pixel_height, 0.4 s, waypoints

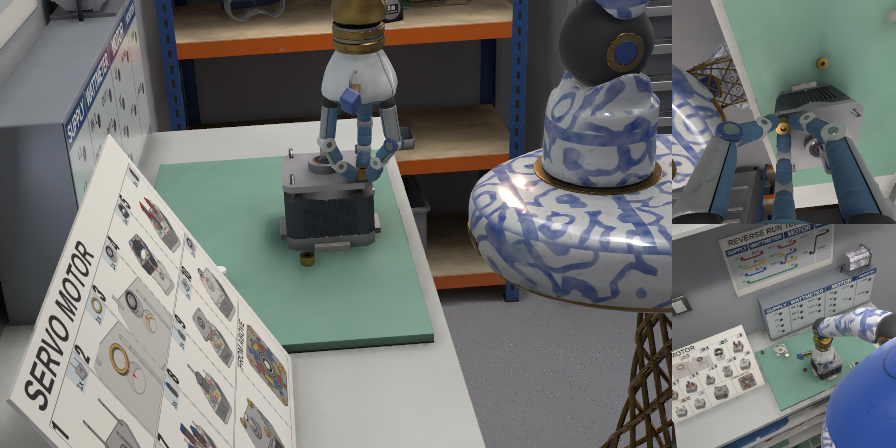R 7 469 1139, -2 100 2, -79 -2 61, 12, tips 0 -15 147, 12 7 147, -12 7 146. Base. Camera 583, -2 43 90, 100 5 0

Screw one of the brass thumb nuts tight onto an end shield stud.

R362165114497609504488t500513495i485491491m513492492 B500500500
